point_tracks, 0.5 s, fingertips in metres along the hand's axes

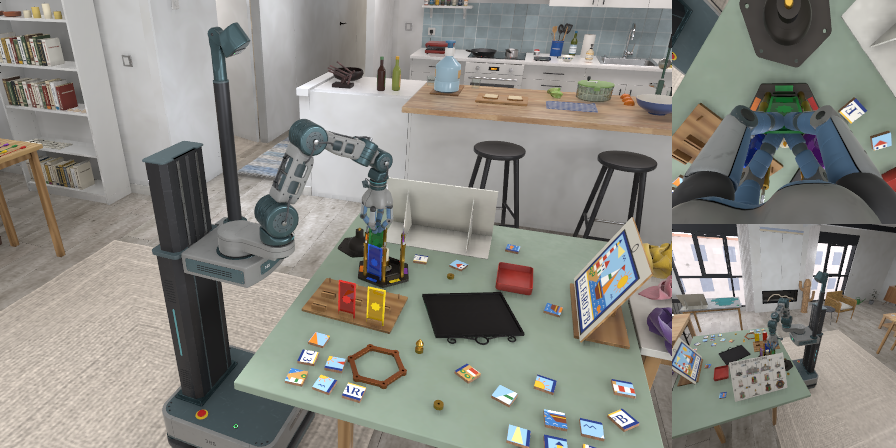R 145 13 1838, 0 88 47, 93 17 -32, 6, tips 0 -12 156, 12 0 156, 0 13 157, -13 0 157. Base. Camera 1801, 0 -89 -45
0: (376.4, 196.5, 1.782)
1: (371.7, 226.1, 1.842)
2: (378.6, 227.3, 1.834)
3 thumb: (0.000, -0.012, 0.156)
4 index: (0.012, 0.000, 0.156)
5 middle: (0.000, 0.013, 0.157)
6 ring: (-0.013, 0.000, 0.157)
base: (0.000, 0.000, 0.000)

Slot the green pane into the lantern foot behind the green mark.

0: (376.4, 197.9, 1.785)
1: (372.5, 227.5, 1.844)
2: (377.8, 228.5, 1.838)
3 thumb: (0.000, -0.003, 0.151)
4 index: (-0.004, 0.000, 0.147)
5 middle: (0.000, -0.004, 0.147)
6 ring: (0.004, 0.000, 0.147)
